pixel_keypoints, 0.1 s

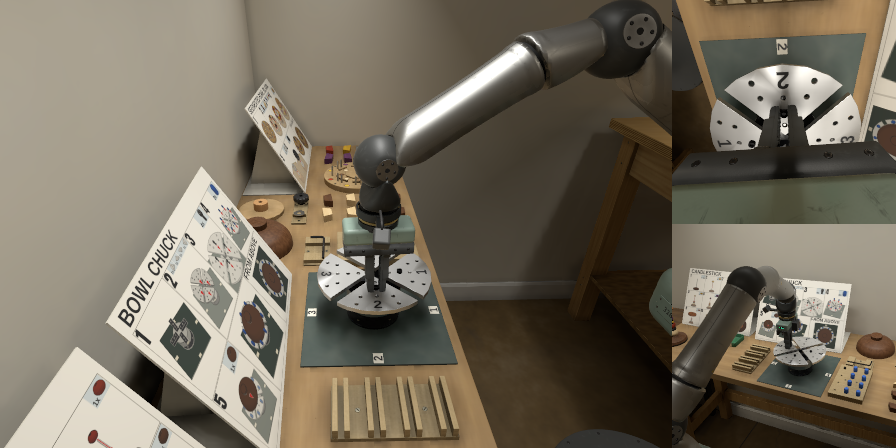R 69 102 725, 2 87 50, -100 4 -3, 9. Base. Camera 556, -2 -87 -50

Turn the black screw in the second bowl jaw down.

R541497500544589494534584506 B500500500
